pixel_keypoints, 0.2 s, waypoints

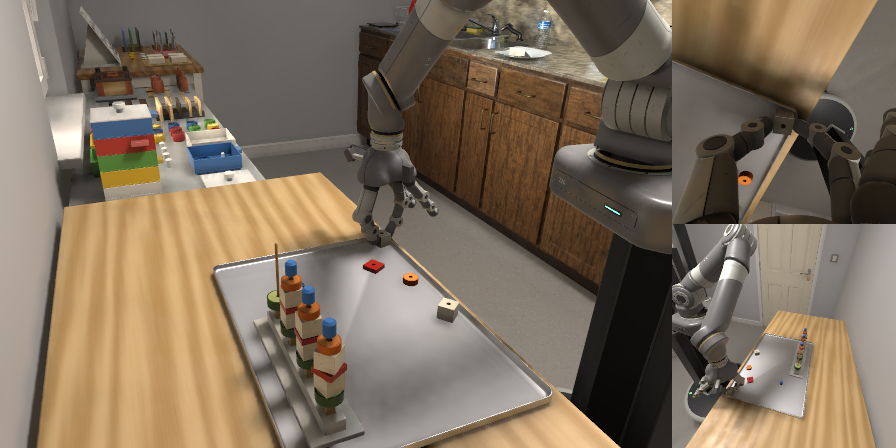R 94 11 1085, 0 90 44, 73 -30 61, 26, tips 0 -27 176, 30 125 157, 0 22 178, -30 125 157. Base. Camera 519, 1 -90 -44

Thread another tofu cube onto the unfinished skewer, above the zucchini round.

R548423500538512502552502499t500501499i500500500m500496500r500500500
